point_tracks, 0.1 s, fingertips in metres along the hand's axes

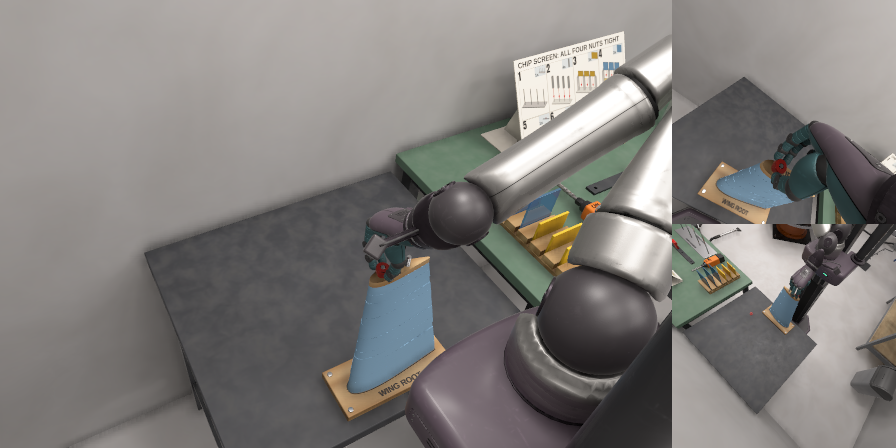R 74 66 887, -4 71 71, -49 -63 60, 17, tips 15 29 124, 24 59 126, 6 61 126, -10 40 66, -21 39 59. Base. Camera 1041, 4 -71 -71
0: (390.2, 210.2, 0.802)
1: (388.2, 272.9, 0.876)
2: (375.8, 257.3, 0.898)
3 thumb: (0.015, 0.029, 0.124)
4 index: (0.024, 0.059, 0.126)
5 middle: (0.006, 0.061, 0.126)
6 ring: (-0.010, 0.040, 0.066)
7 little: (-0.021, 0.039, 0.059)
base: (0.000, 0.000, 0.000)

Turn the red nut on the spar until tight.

0: (391.1, 211.2, 0.802)
1: (384.5, 270.9, 0.880)
2: (379.7, 261.4, 0.894)
3 thumb: (0.016, 0.046, 0.119)
4 index: (0.022, 0.052, 0.122)
5 middle: (0.006, 0.053, 0.122)
6 ring: (-0.010, 0.040, 0.063)
7 little: (-0.021, 0.039, 0.057)
